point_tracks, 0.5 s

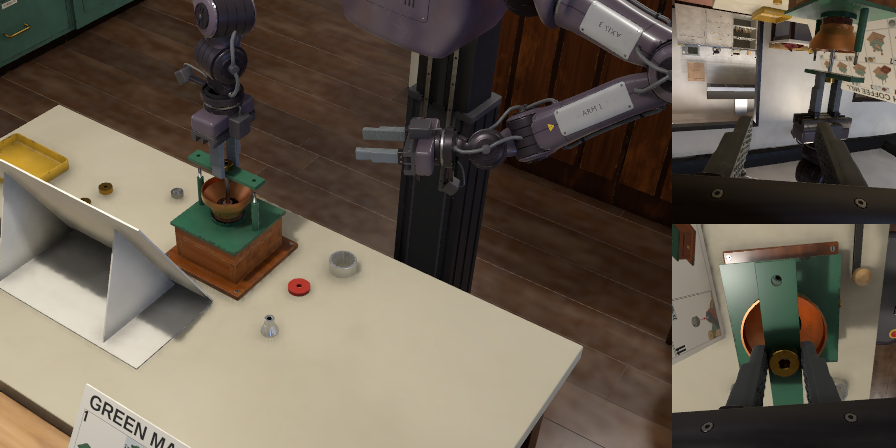R -188 -100 1689, -3 78 63, 56 -51 66, 28. L 53 -139 1705, -97 -6 22, -21 61 -76, 53. Base. Camera 1200, 3 -77 -63
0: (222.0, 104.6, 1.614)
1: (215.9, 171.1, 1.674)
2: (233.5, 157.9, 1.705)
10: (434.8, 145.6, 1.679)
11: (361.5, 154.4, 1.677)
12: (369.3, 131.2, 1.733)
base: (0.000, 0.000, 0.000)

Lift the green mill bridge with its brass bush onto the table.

0: (189.4, 83.8, 1.651)
1: (191.2, 149.5, 1.712)
2: (196.0, 136.9, 1.742)
10: (434.8, 145.5, 1.679)
11: (361.5, 154.4, 1.678)
12: (369.3, 131.2, 1.733)
